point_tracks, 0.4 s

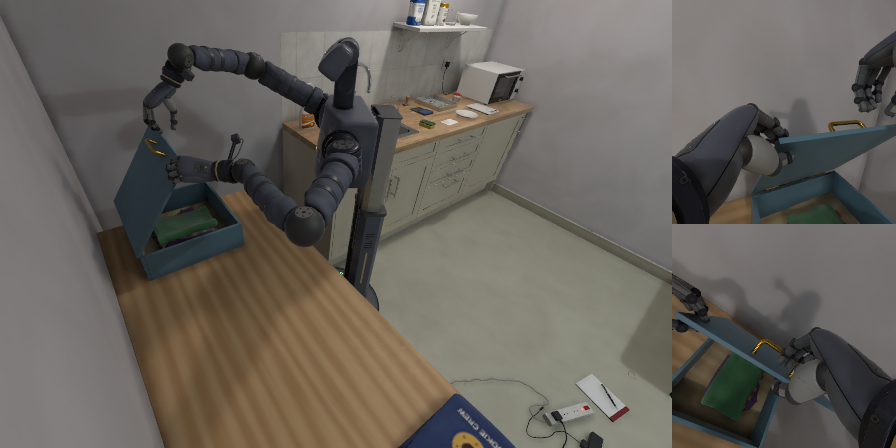R -551 -313 1031, -4 76 65, -79 38 -49, 25, tips 15 27 125, 21 67 126, 4 67 126, -12 68 121, -27 70 109. L -483 -165 968, -78 9 62, 63 13 77, 5, tips 15 -36 124, 21 -56 124, 4 -55 125, -13 -56 122, -27 -55 109. Base. Camera 1690, 9 -78 -62
0: (152.7, 88.3, 0.953)
1: (172.2, 125.1, 1.042)
2: (157.7, 128.2, 1.020)
3: (0.015, 0.027, 0.125)
4: (0.021, 0.067, 0.126)
5: (0.004, 0.067, 0.126)
6: (-0.012, 0.068, 0.121)
7: (-0.027, 0.070, 0.109)
10: (196.5, 160.6, 0.894)
11: (180.5, 170.0, 0.978)
12: (172.4, 167.9, 0.959)
13: (0.015, -0.036, 0.124)
14: (0.021, -0.056, 0.124)
15: (0.004, -0.055, 0.125)
16: (-0.013, -0.056, 0.122)
17: (-0.027, -0.055, 0.109)
base: (0.000, 0.000, 0.000)

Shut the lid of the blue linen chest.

0: (136.4, 92.8, 0.934)
1: (159.0, 129.2, 1.024)
2: (143.9, 133.0, 1.003)
3: (0.015, 0.026, 0.125)
7: (-0.027, 0.069, 0.109)
10: (195.8, 161.1, 0.893)
11: (179.1, 170.3, 0.975)
12: (172.4, 168.6, 0.960)
13: (0.016, -0.056, 0.117)
14: (0.021, -0.056, 0.123)
15: (0.004, -0.050, 0.122)
16: (-0.012, -0.047, 0.117)
base: (0.000, 0.000, -0.001)
